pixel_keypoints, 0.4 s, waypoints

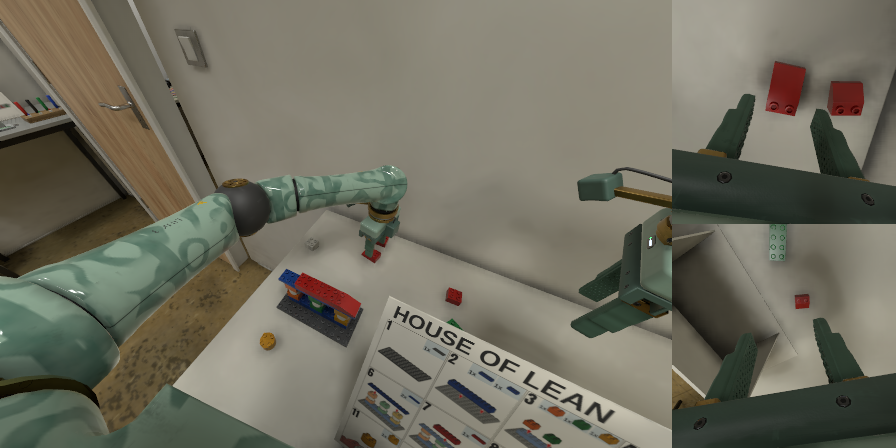R 317 104 278, 0 70 72, 70 -51 50, 52. L 110 60 623, 1 69 72, 66 -55 52, 52. Base. Camera 1301, 0 -70 -71

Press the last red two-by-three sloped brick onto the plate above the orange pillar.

R783661917711722828725676784 L544484500 B500500500
